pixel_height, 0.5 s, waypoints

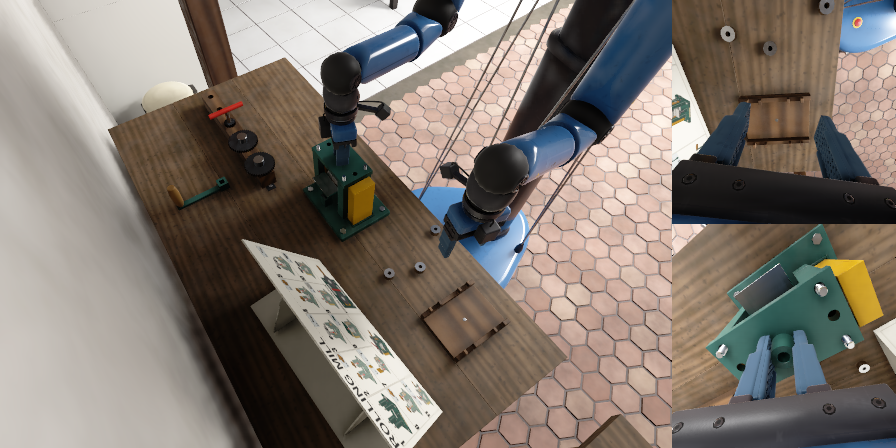R 1 710 630, 0 100 0, 19 0 -98, 22. L 237 690 384, 0 100 0, 94 0 33, 68. Base. Camera 880, -1 85 53, 100 1 0

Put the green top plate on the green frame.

R340153174500501499512 L461242189500502500478 B500500500
